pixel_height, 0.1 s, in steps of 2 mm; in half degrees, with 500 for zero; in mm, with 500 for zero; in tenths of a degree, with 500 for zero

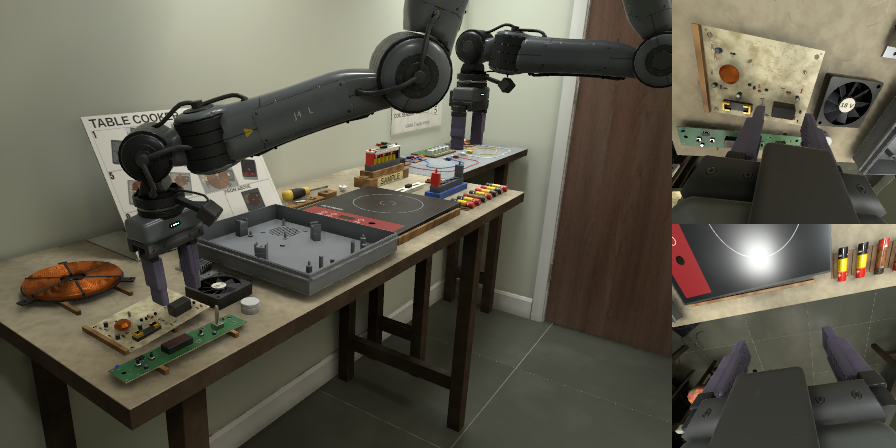R 305 194 1249, 0 100 0, 61 0 80, 94. L -233 340 743, 7 99 9, 60 -11 79, 48. Base. Camera 1195, 0 30 95, 100 -2 0

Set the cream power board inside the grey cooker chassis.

R466141500 L177298418
